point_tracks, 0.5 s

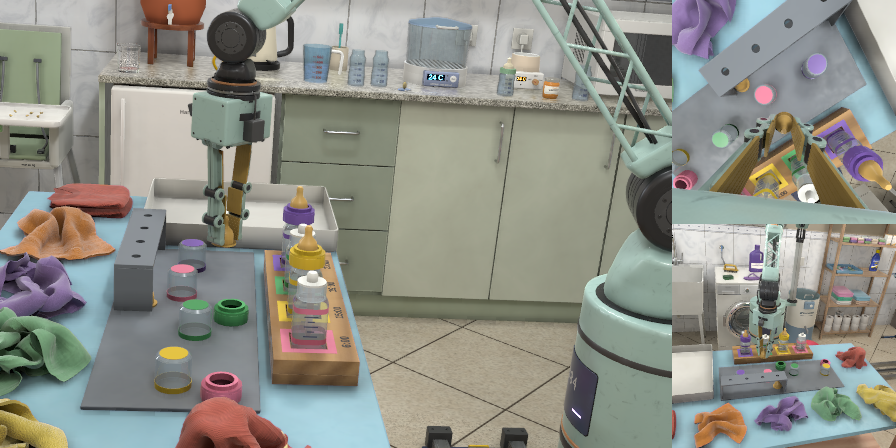R -196 6 1699, -9 95 31, 59 -20 78, 32. Base. Camera 683, 8 -95 -31
0: (228.3, 161.1, 1.662)
1: (214.1, 229.6, 1.679)
2: (234.2, 223.7, 1.720)
base: (0.000, 0.000, 0.000)

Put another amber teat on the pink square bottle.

0: (258.0, 147.5, 1.566)
1: (248.7, 221.7, 1.579)
2: (258.5, 213.5, 1.626)
